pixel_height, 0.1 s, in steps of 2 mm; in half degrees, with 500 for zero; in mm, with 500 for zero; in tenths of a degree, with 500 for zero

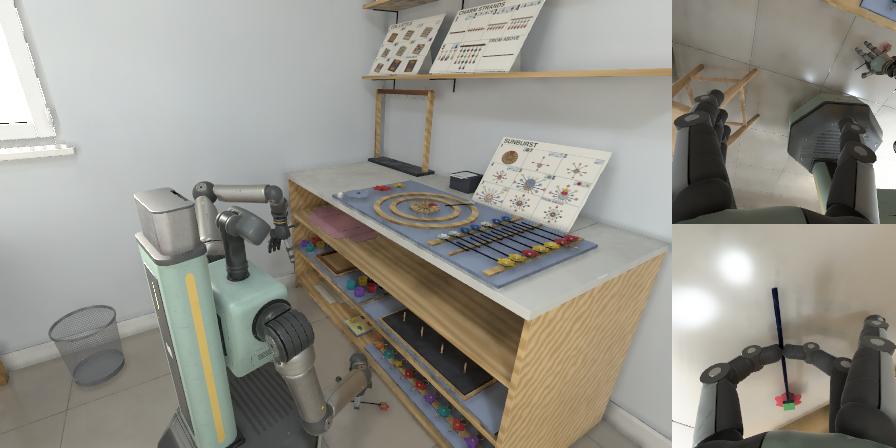R 75 1284 1100, 0 100 5, 15 -5 99, 0, tips 0 -11 129, 23 91 139, 0 6 131, -23 91 139. L -250 723 1407, 0 100 0, 66 0 -76, 126, tips 0 76 145, 23 -74 147, 0 -74 147, -23 -74 147. Base. Camera 1308, -1 38 92, 100 2 0

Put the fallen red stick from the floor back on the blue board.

R357400016500500500500t500504498i500500500m500495497r500500500 L282253293 B500500500
